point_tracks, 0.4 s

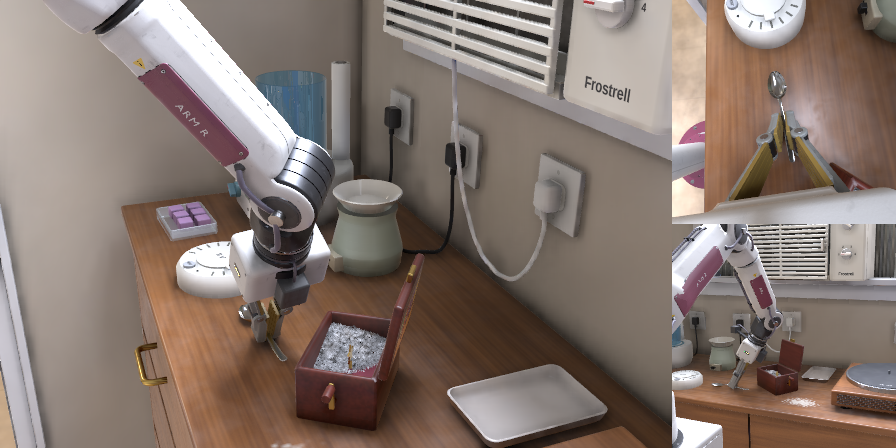R -88 129 977, -16 60 78, 90 -24 37, 6. Camera 527, 0 -92 -40
0: (275.3, 272.1, 0.883)
1: (256.1, 327.8, 0.972)
2: (275.0, 321.9, 0.982)

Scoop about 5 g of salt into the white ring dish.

0: (273.2, 236.1, 0.855)
1: (258.0, 300.2, 0.942)
2: (276.3, 295.7, 0.949)
